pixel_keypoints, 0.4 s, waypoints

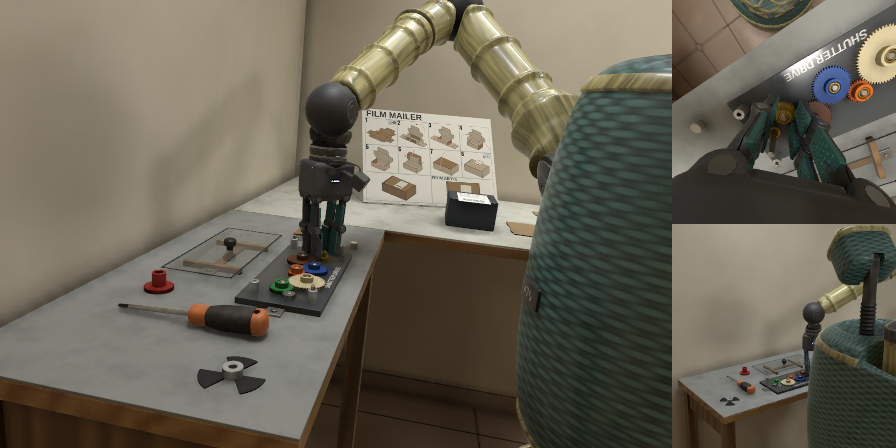R -26 35 869, -8 96 26, -83 7 -55, 24. Base. Camera 293, 9 -96 -25

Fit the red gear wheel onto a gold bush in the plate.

R480383473489487478461489469 B500500500
